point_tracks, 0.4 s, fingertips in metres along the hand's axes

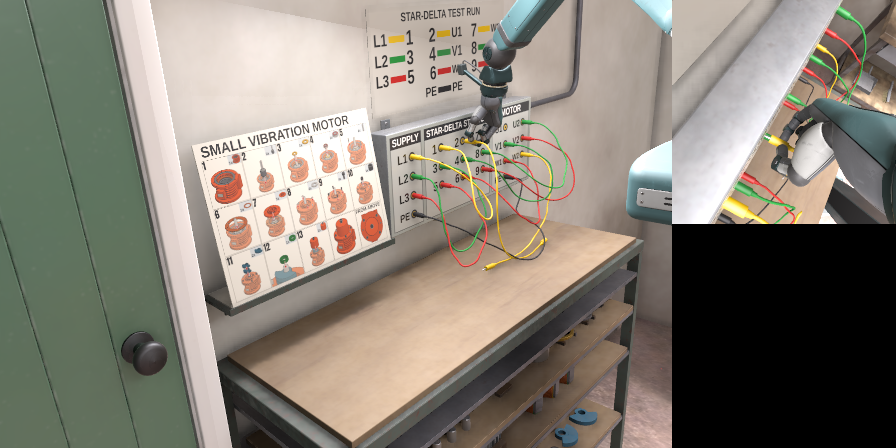R 347 -202 1419, -51 85 14, 67 30 67, 0, tips 17 36 106, 20 56 109, 6 45 63. Camera 1472, -9 -94 -33
0: (496.3, 103.1, 1.402)
1: (468.4, 142.5, 1.412)
2: (472.4, 145.6, 1.425)
3 thumb: (0.017, 0.036, 0.106)
4 index: (0.020, 0.056, 0.109)
5 middle: (0.006, 0.045, 0.063)

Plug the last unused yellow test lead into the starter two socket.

0: (492.0, 103.5, 1.409)
1: (464.4, 142.8, 1.418)
2: (468.4, 145.9, 1.432)
3 thumb: (0.023, 0.061, 0.088)
4 index: (0.025, 0.032, 0.088)
5 middle: (0.006, 0.044, 0.063)
